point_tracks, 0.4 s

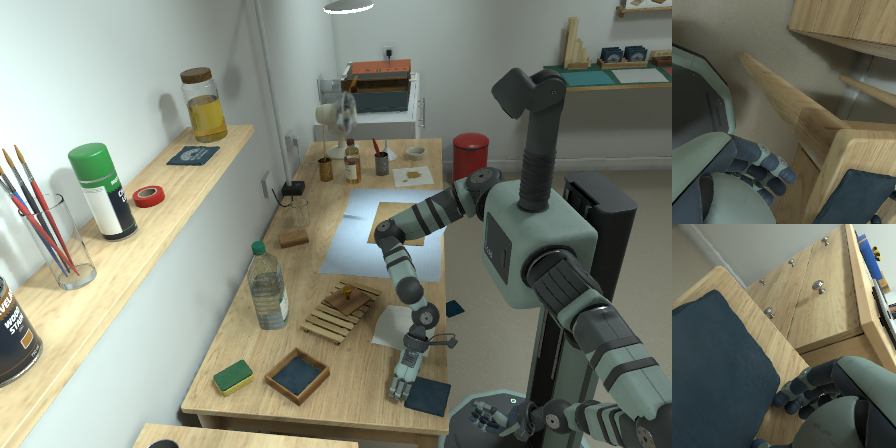R 183 425 1272, -5 79 61, -46 52 -72, 33, tips 13 22 104, 17 65 105, 4 70 104, -10 76 102. L 335 450 1179, -81 -25 53, -10 -83 -55, 37, tips 12 -15 105, 18 -64 105, 3 -64 106, -11 -65 102. Base. Camera 1858, -10 -83 -54
0: (412.6, 358.2, 1.199)
1: (409.1, 379.5, 1.291)
2: (401.9, 395.0, 1.253)
3: (0.013, 0.022, 0.104)
4: (0.017, 0.065, 0.105)
5: (0.004, 0.070, 0.104)
6: (-0.010, 0.076, 0.102)
10: (525.4, 434.5, 1.115)
11: (475.3, 403.1, 1.163)
12: (474.0, 417.8, 1.195)
13: (0.012, -0.015, 0.105)
14: (0.018, -0.064, 0.105)
15: (0.003, -0.064, 0.106)
16: (-0.011, -0.065, 0.102)
base: (0.000, 0.000, 0.000)

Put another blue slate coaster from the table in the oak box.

0: (421.0, 361.1, 1.190)
1: (417.8, 378.1, 1.292)
2: (408.5, 402.3, 1.234)
3: (0.013, 0.000, 0.104)
4: (0.018, 0.077, 0.105)
5: (0.004, 0.074, 0.105)
6: (-0.010, 0.075, 0.102)
10: (525.4, 434.4, 1.116)
11: (475.3, 403.0, 1.163)
12: (473.9, 417.8, 1.195)
15: (0.003, -0.065, 0.106)
